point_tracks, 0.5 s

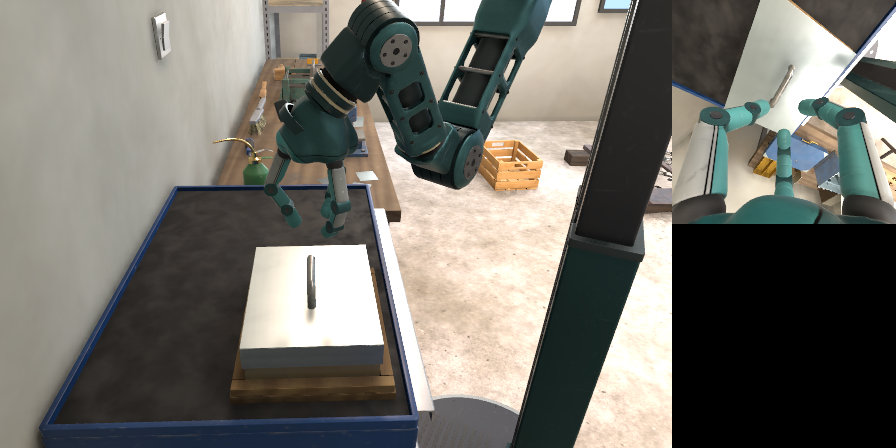R -26 -9 675, -3 86 50, 100 0 5, 40, tips 0 -28 152, 25 14 152, -25 14 152. Base. Camera 1485, 0 -87 -49
0: (316.7, 130.0, 0.614)
1: (293.0, 216.1, 0.673)
2: (338.2, 216.3, 0.676)
3: (0.000, -0.028, 0.152)
4: (0.025, 0.014, 0.152)
5: (-0.025, 0.014, 0.152)
base: (0.000, 0.000, 0.000)

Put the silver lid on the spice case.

done
